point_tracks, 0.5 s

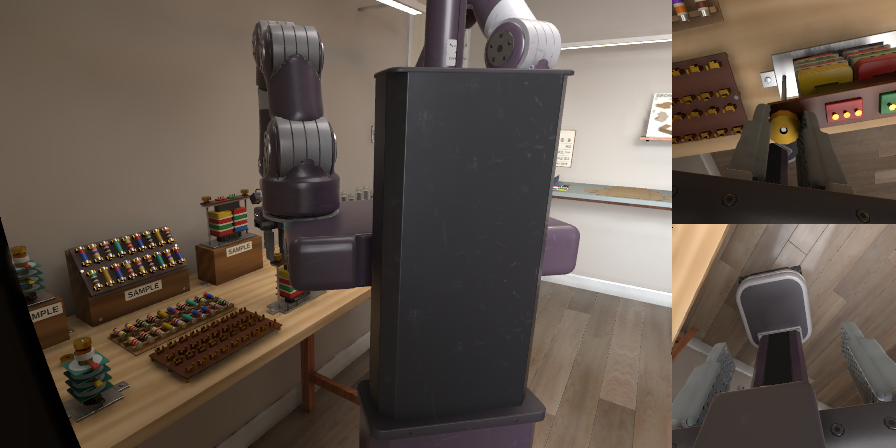R 186 -72 1031, 0 97 26, 99 -4 15, 94. L -149 76 1061, 0 97 25, 85 -13 51, 26. Base. Camera 498, 0 -97 -26
0: (413.0, 143.9, 1.000)
1: (388.3, 194.3, 1.022)
2: (432.9, 192.8, 1.039)
10: (274.2, 206.6, 1.031)
11: (284.2, 251.5, 1.072)
12: (267.5, 254.6, 1.049)
base: (0.000, 0.000, 0.000)

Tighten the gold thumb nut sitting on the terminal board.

0: (413.2, 144.0, 1.000)
1: (388.5, 194.3, 1.022)
2: (433.1, 192.8, 1.039)
10: (274.1, 206.6, 1.030)
11: (286.8, 251.0, 1.076)
12: (264.6, 255.1, 1.045)
